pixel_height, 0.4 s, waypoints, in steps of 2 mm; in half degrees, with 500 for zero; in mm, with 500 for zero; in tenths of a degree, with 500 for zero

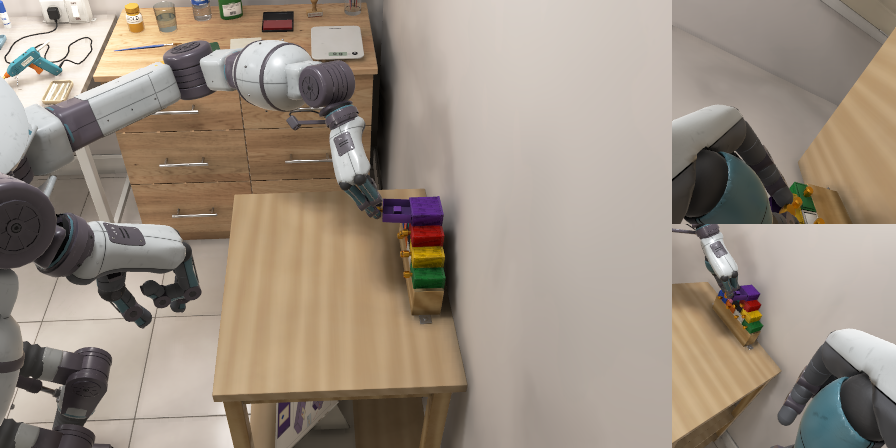R -223 625 507, 0 100 0, 89 0 46, 11, tips 22 36 153, 23 80 155, 8 54 93. L 70 842 936, 48 87 -9, -3 12 99, 0, tips 20 -44 153, 24 -73 155, 9 -56 79. Base. Camera 1834, 0 69 72, 100 1 0

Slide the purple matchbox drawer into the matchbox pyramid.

R159306604500500500499t500499500i500500500m500500500 L375207496500492499500t501494498i501506498m500500499 B500500500
